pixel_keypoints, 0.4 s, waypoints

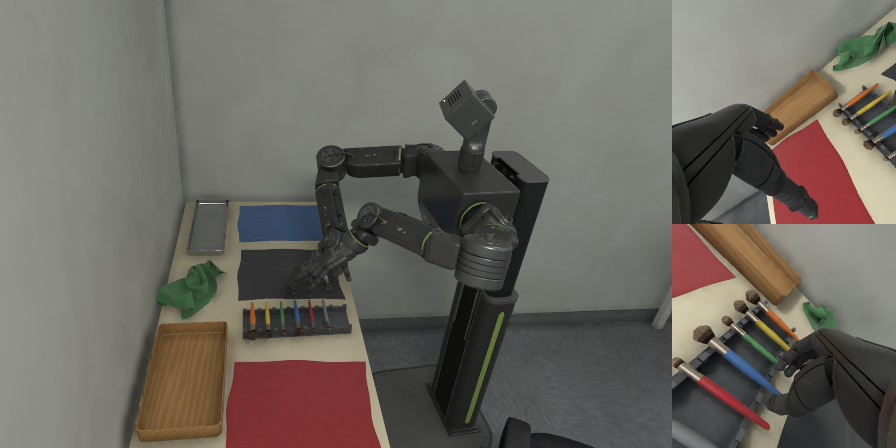R -102 212 1528, -7 85 52, -98 2 -17, 29, tips 12 18 104, 18 60 106, 4 61 105, -10 61 102, -23 62 92. L -16 139 1264, -7 85 52, 97 -6 22, 81, tips 13 10 103, 18 -89 104, 3 -90 105, -11 -90 102, -24 -88 86. Base. Camera 1069, 7 -85 -52

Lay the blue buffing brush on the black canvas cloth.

R462575486468622487452623487t500500500i500500500m500500500r500499500l501500499 L496522500512579500473584500
